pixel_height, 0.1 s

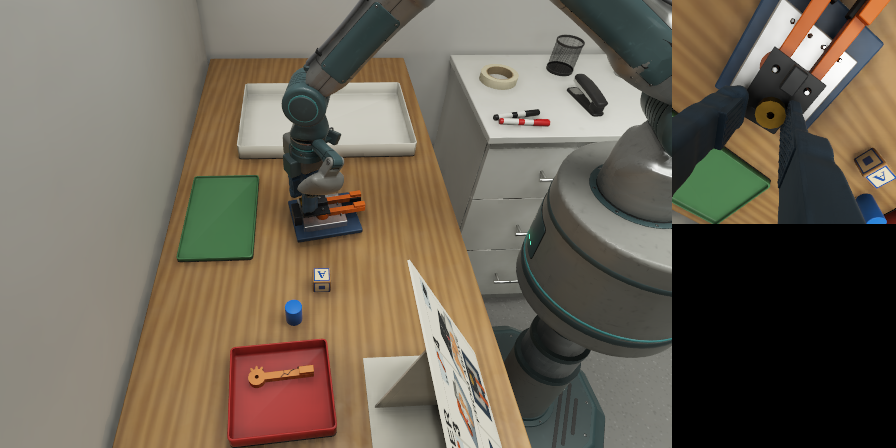R -39 672 691, -1 100 0, 54 0 -84, 33. Base. Camera 736, 2 73 69, 100 -3 0

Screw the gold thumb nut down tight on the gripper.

R307203065500500500481
